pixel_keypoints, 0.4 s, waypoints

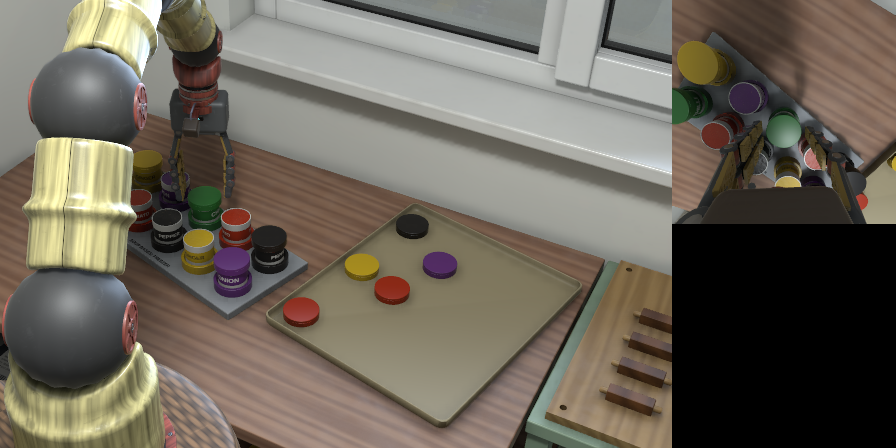R -229 -67 1771, -3 80 60, 100 3 1, 68. Base. Camera 1117, 2 -80 -60

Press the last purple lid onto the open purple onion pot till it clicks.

R411349484387437485438439485 B500499500
